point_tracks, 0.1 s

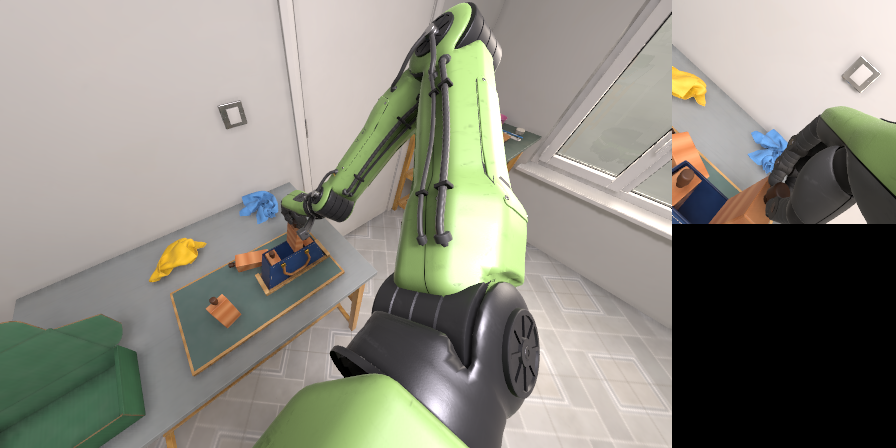R -115 -6 641, -12 49 86, -72 -64 26, 9, tips 16 34 124, 24 58 125, 7 57 125, -10 43 56. Base. Head -49 49. Camera 756, 0 -66 -75
0: (293.2, 195.9, 0.538)
1: (298.3, 224.1, 0.637)
2: (291.4, 217.6, 0.645)
3: (0.016, 0.034, 0.124)
4: (0.024, 0.058, 0.125)
5: (0.007, 0.057, 0.125)
6: (-0.010, 0.043, 0.056)
base: (0.000, 0.000, 0.000)
head: (-0.850, 0.850)

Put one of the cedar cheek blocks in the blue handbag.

0: (292.2, 195.9, 0.547)
1: (296.7, 223.3, 0.646)
2: (292.0, 218.9, 0.652)
3: (0.017, 0.048, 0.119)
4: (0.022, 0.050, 0.122)
5: (0.006, 0.050, 0.122)
6: (-0.010, 0.042, 0.056)
